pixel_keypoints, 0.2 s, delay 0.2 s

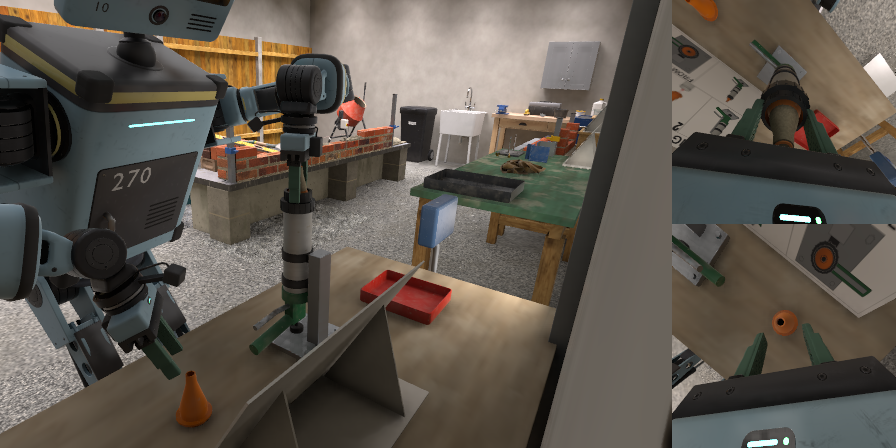R -260 213 656, 37 83 42, 29 33 -90, 50. L -77 -64 839, -4 95 32, 13 -31 94, 55. Base. Camera 558, 4 -94 -33

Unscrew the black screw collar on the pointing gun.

R293614500 L462361499461445494461458505 B500500500
